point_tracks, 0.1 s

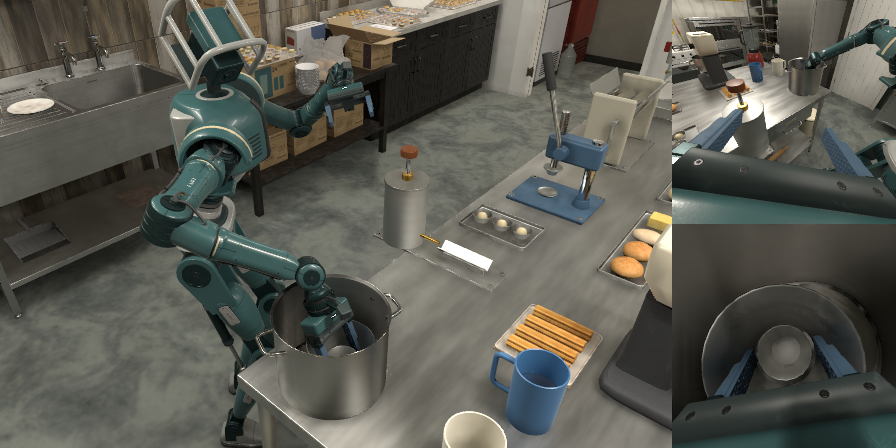R 14 290 1173, 34 90 26, -61 42 -67, 78. L 44 -316 1597, 13 77 -62, -97 23 8, 110. Camera 925, -1 -84 -54
0: (322.5, 309.0, 1.142)
1: (354.7, 343.7, 1.206)
2: (327.4, 370.4, 1.140)
10: (344.3, 90.5, 1.671)
11: (328.7, 121.2, 1.602)
12: (371.5, 110.4, 1.592)

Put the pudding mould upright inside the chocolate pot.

0: (322.4, 305.7, 1.137)
1: (354.7, 340.8, 1.201)
2: (327.3, 367.4, 1.135)
